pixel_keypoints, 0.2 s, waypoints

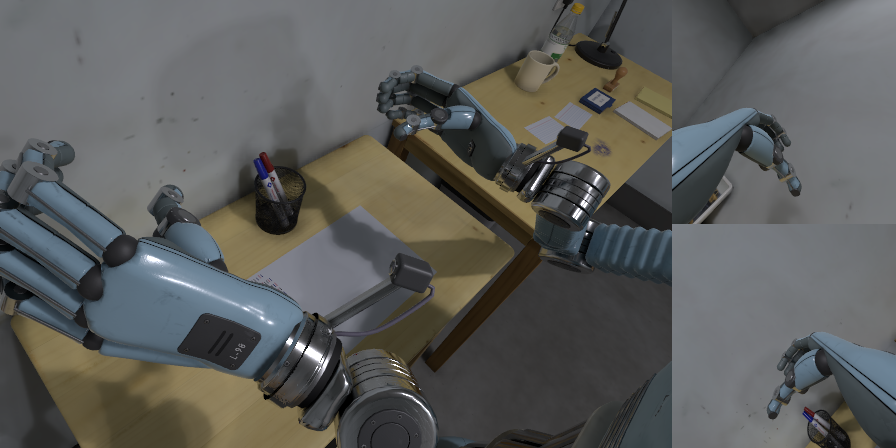R 79 -152 578, -97 12 -21, -22 -81 54, 61, tips 16 45 128, 25 122 127, 6 123 127, -11 123 122, -27 125 106. L -154 -27 299, -49 -62 61, 65 21 73, 62, tips 16 -44 128, 25 -122 127, 6 -123 127, -11 -123 122, -28 -125 106. Camera 665, 18 -62 -76

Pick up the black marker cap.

R629329495556378514540321486t500512500i500495500m500495500r500495500l500495500 L299628566324483556235427614t500489500i500505500m500505500r500505500l500504500
